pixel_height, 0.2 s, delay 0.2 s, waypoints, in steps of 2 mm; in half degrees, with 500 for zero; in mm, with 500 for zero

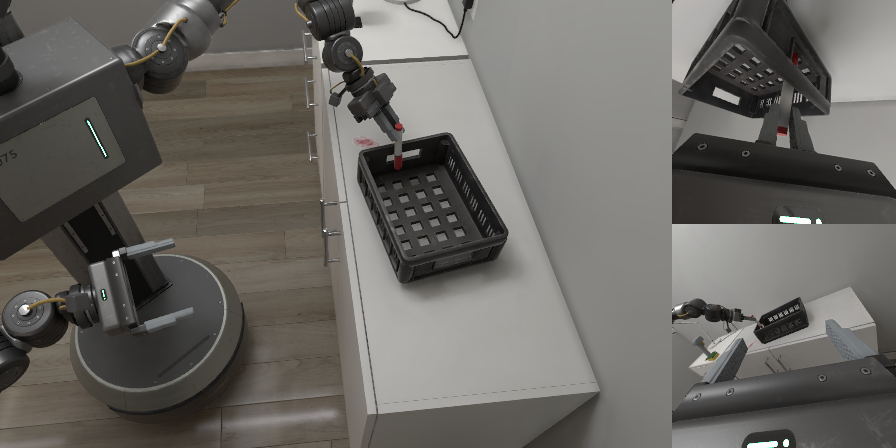R -250 738 406, 92 7 38, 35 25 -90, 110. L 143 840 838, 59 71 -38, 54 0 84, 15. Camera 1793, 1 82 57, 100 -1 0

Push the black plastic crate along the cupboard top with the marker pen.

R176277527 L389113476501494500494
